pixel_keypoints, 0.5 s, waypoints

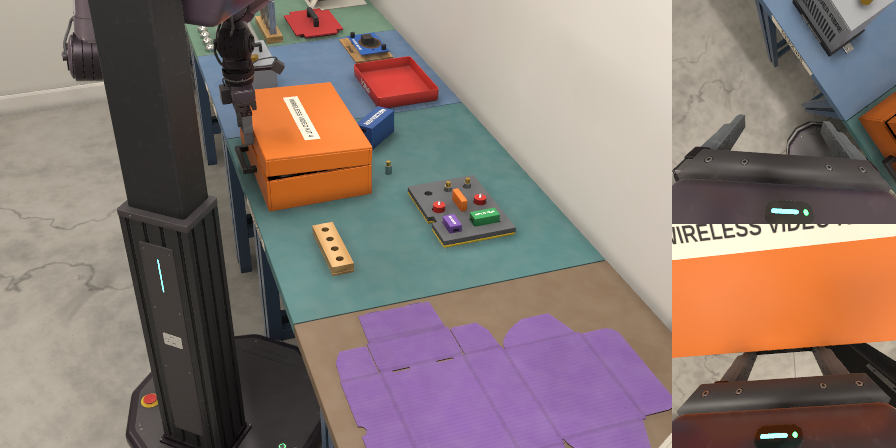R -204 -211 1913, 4 82 57, 27 54 -80, 80. L -449 -391 2091, 17 60 78, 91 21 -36, 110. Base. Camera 1817, -3 -82 -57

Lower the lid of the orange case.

R403287500404343503413378497 L301206500340268500297257500 B500500500
